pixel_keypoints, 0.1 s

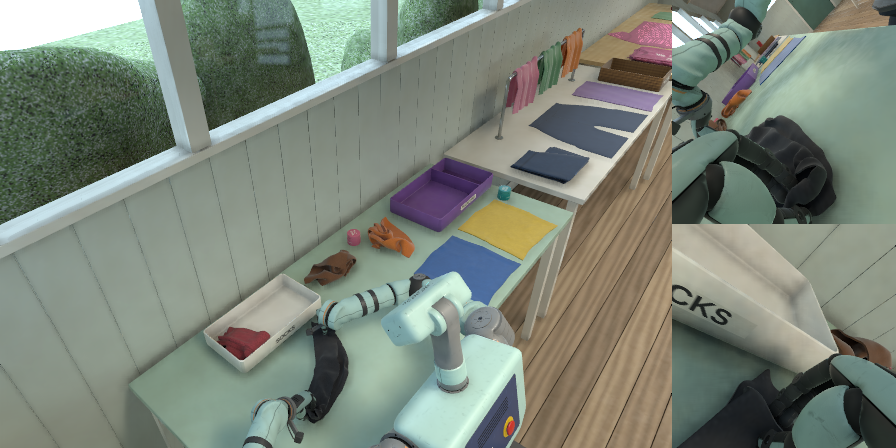R -41 346 1636, 3 77 63, -28 -60 75, 14, tips 13 26 104, 18 53 105, 4 53 105. L -78 529 1390, 15 68 72, -50 68 -54, 15, tips 13 -26 104, 18 -53 105, 3 -53 105. Base. Camera 1267, -5 -80 -59

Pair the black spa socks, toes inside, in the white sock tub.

R485617502488661500484646504t500494500i500506500m500506500 L462754498466792496475771500t500507500i500493500m500493500 B500500500
